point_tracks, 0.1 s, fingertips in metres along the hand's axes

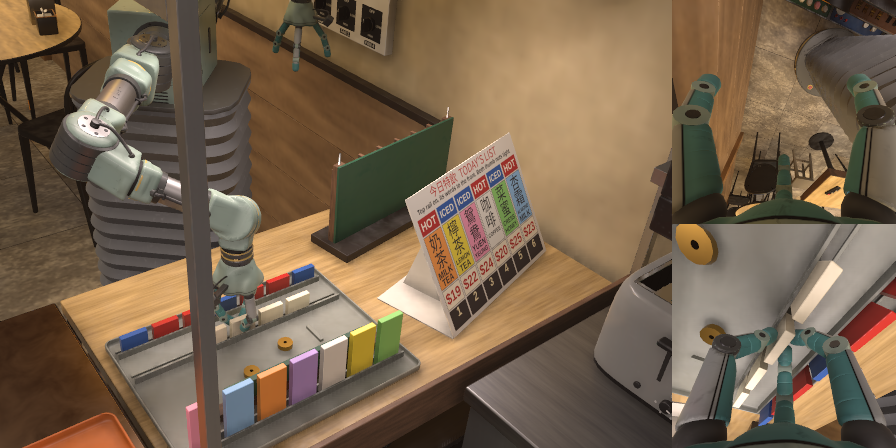R -188 187 1417, -4 84 54, -59 -46 66, 13, tips 0 -17 146, 11 8 145, -11 8 145. L -98 -455 1966, -5 84 54, -9 54 -84, 142, tips 0 82 147, 71 -41 147, -71 -41 147. Base. Camera 974, 5 -84 -54
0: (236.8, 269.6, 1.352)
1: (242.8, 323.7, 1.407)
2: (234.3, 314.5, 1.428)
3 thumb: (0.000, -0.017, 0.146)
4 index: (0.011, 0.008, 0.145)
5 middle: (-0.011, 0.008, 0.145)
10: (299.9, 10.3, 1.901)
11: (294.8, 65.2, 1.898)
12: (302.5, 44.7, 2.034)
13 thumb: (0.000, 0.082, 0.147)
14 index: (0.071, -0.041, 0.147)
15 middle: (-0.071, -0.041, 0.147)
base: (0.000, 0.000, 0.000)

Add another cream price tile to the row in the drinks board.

0: (236.4, 264.3, 1.345)
1: (240.8, 317.0, 1.404)
2: (235.6, 311.4, 1.417)
3 thumb: (0.000, -0.012, 0.144)
4 index: (0.010, 0.004, 0.144)
5 middle: (-0.009, 0.005, 0.144)
10: (299.8, 10.2, 1.901)
11: (294.8, 65.1, 1.897)
12: (302.4, 44.7, 2.034)
